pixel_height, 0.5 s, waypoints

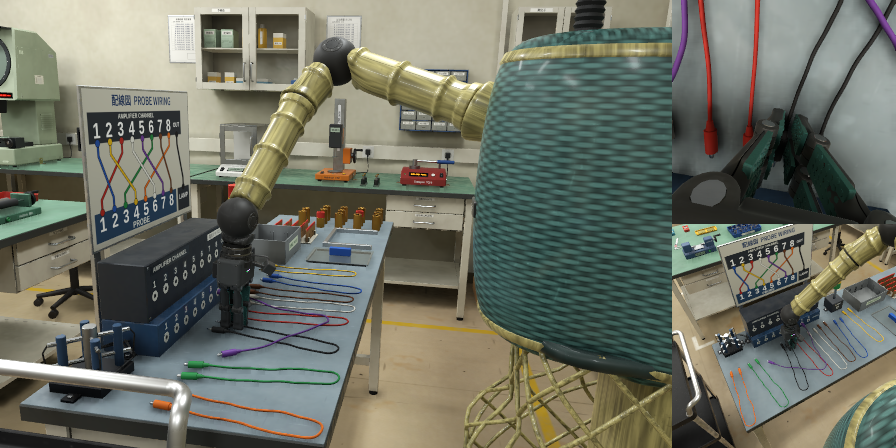R -213 473 1091, -5 100 1, -25 0 -97, 11. Base. Camera 492, 1 22 97, 100 -3 0

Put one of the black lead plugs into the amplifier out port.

R234296065500499501489 B500500500
